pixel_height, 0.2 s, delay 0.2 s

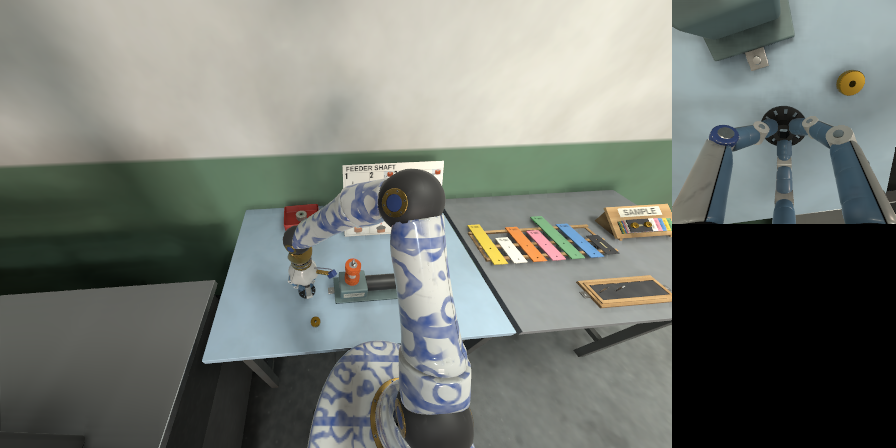R -99 691 378, 0 100 0, -65 0 -76, 16, tips 0 -17 145, 14 7 145, -13 8 145. Base. Camera 744, 0 71 70, 100 0 0

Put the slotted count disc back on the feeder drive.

R303271150500497500485t500513493i483492491m515490491
